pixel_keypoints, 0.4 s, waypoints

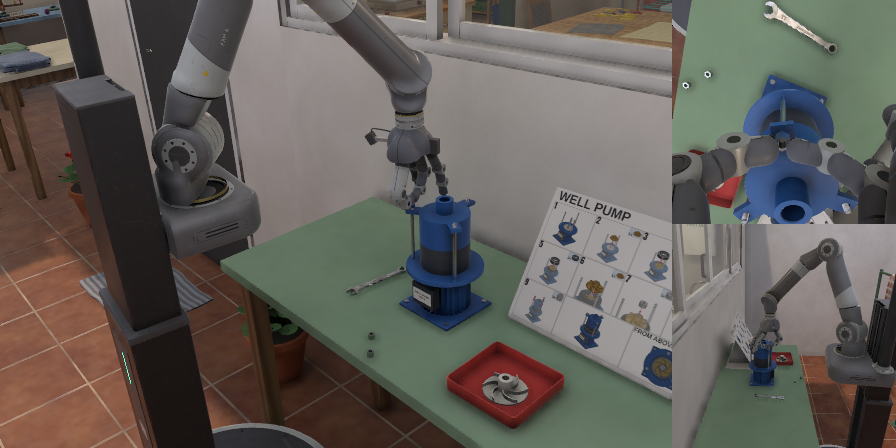R 165 -48 1472, 8 89 45, 54 -42 73, 6, tips 0 -17 158, 30 99 175, 0 12 159, -30 95 176. Camera 891, -8 -89 -45

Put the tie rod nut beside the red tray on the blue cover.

R572389501571468504577464498t500503498i500500500m500495498r500500500
